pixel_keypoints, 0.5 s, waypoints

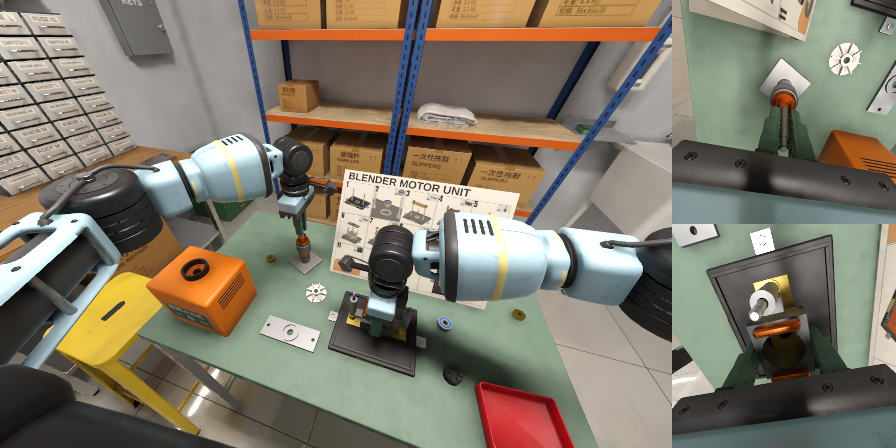R 94 207 503, 0 77 64, 30 -61 73, 58. L -97 12 620, 0 77 64, -30 61 -73, 11. Base. Head 12 40. Camera 1344, 0 -77 -64

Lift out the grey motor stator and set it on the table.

R549587491539656499543615486 L460451504463509510466503497 B500500500
